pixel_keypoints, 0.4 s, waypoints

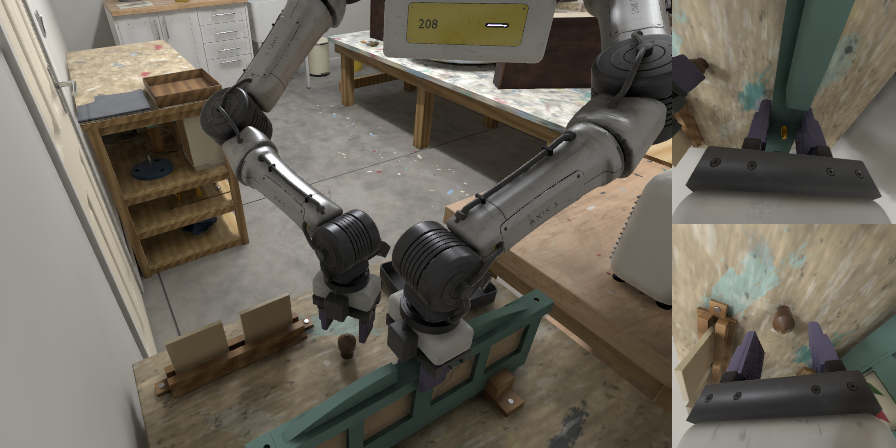R 18 165 703, 2 81 58, 90 23 -36, 56. L 111 184 549, 2 81 58, 49 50 -71, 32. Base. Camera 1443, -2 -81 -58

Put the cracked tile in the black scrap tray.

R509566500 L596594475590704499581687459 B500500500
